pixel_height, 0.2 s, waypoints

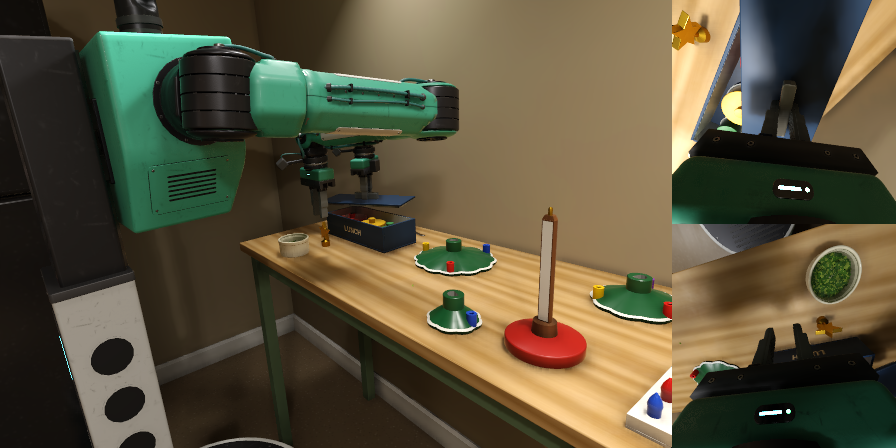R -66 261 1086, 0 100 0, -52 0 86, 27. L 76 270 1298, -1 100 0, 51 0 86, 16. Base. Camera 393, -2 27 96, 100 9 0

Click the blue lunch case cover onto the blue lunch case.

R320211132500500500500 L374193126500519500484 B500500500
